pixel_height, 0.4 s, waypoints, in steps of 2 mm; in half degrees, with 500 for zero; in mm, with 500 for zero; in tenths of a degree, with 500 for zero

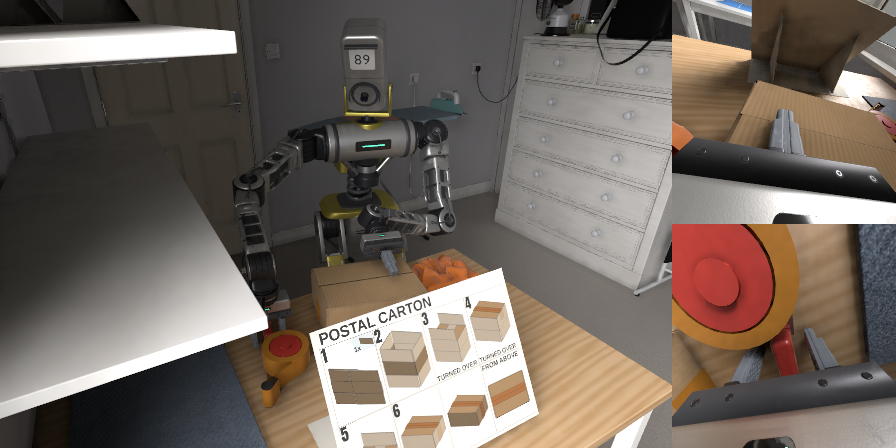R -179 718 830, 0 100 0, -95 0 -31, 56. L 138 614 968, 23 32 -92, -97 -4 -26, 0. Base. Camera 1495, -1 44 90, 100 2 0

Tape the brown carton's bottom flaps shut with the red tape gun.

R268337390500500500444 L392270438501500500500 B500500500
